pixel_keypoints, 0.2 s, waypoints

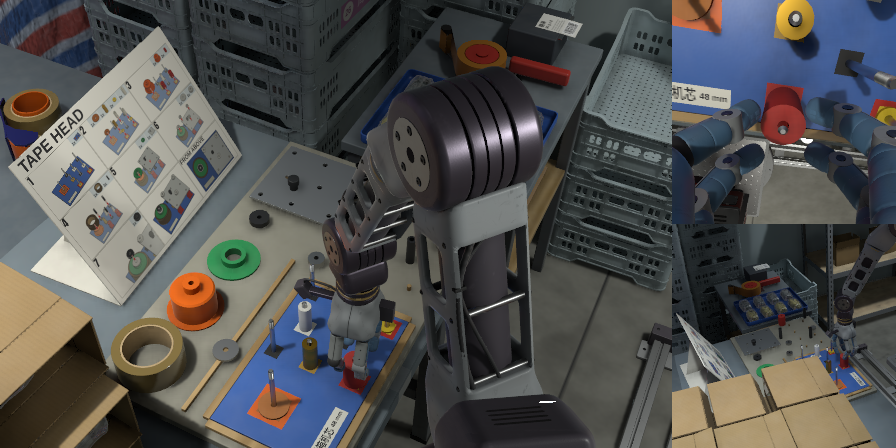R 30 192 1301, 0 69 73, 29 -69 66, 30, tips 18 -23 147, 18 23 147, -18 23 147, -18 -23 147. Base. Camera 1169, 0 -69 -72

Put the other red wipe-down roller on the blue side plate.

R527569512521663512529628510i500500500m500501500r500500500 B500500500
